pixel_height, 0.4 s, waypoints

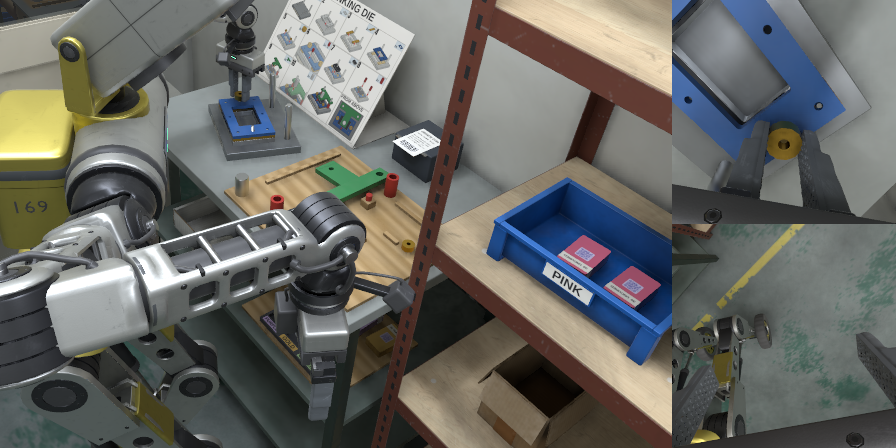R 35 669 532, 0 100 0, 16 0 -99, 110. L -147 917 1545, 0 100 0, -84 0 55, 24. Base. Camera 985, 6 65 76, 100 -10 0

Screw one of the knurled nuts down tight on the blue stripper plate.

R310365316 L239093067500512500476 B500500500
